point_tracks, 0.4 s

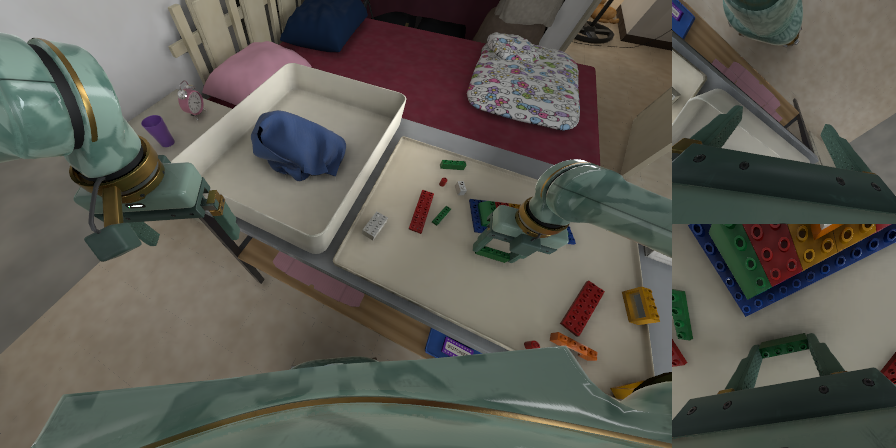R 346 59 528, 0 51 86, 94 30 -18, 63. L -213 14 360, 0 51 86, -100 7 -4, 110. Base. Camera 512, 0 -51 -86
0: (532.6, 221.5, 0.425)
1: (474.5, 244.2, 0.536)
2: (514.6, 256.4, 0.521)
10: (133.1, 178.7, 0.256)
11: (145.8, 235.9, 0.357)
12: (235.5, 229.5, 0.363)
base: (0.000, 0.000, 0.000)

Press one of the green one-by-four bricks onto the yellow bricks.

0: (547.0, 209.9, 0.400)
1: (485.1, 237.3, 0.509)
2: (523.0, 247.7, 0.496)
10: (133.2, 178.7, 0.257)
11: (145.9, 235.9, 0.357)
12: (235.5, 229.4, 0.363)
